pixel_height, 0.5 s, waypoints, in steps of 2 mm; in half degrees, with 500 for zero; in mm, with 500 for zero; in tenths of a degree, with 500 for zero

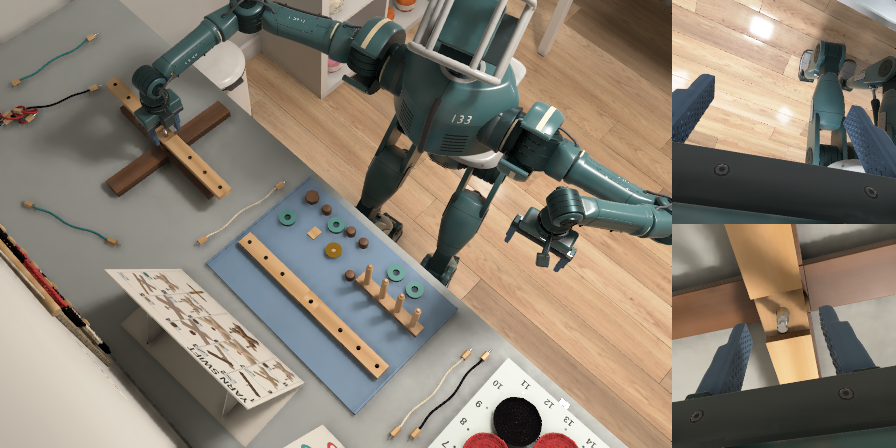R -397 1482 1000, 0 100 0, 72 1 70, 58. L 471 1340 610, 0 100 1, -82 0 57, 110. Base. Camera 2370, 3 89 45, 100 -3 0

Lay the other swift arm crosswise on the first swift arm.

R189155455500500500500 L533250515 B500500500
